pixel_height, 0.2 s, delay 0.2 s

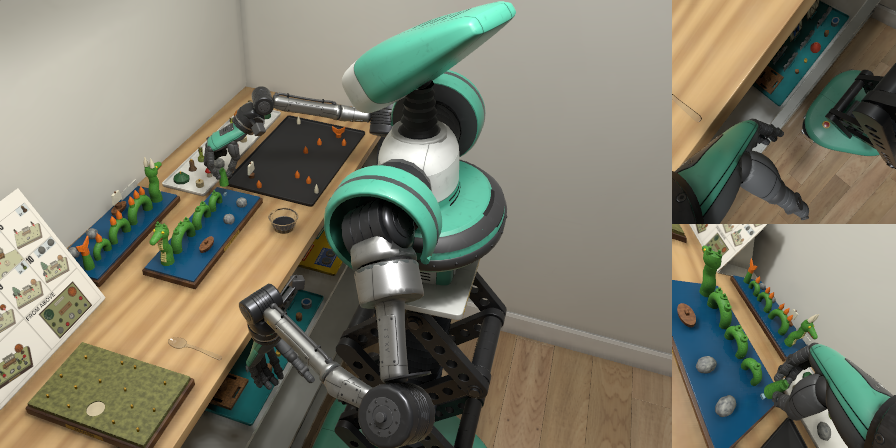R -287 940 1409, -6 100 -4, -98 -7 -19, 10, tips 15 33 124, 24 59 125, 7 57 125, -10 43 56, -22 42 51. L -79 1062 846, 54 78 -31, 60 -61 -51, 96, tips 15 12 123, 21 -106 124, 4 -106 125, -13 -107 122, -28 -104 102. Base. Camera 1035, 1 62 79, 100 -1 0

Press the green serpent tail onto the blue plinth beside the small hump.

R222175084503499503490t502518494i498490496m499492496r500500500l500500500 B500500500
